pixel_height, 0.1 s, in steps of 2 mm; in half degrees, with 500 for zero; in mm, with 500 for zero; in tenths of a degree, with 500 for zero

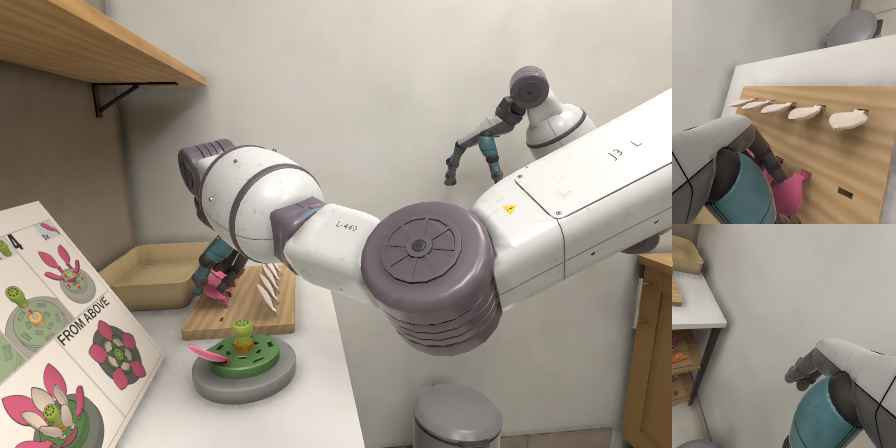R 353 129 1072, 0 100 0, -66 0 75, 119, tips 21 -14 152, 30 130 154, 6 130 155. L -249 285 764, -47 88 -7, -40 -29 -87, 25, tips 21 -27 153, 22 -90 154, 9 -53 86. Base. Camera 1151, -1 21 98, 100 2 0

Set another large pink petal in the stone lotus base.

R473180511500500500500t500500500 L210280438500500500485t500490498i501511498m500500497 B500500500
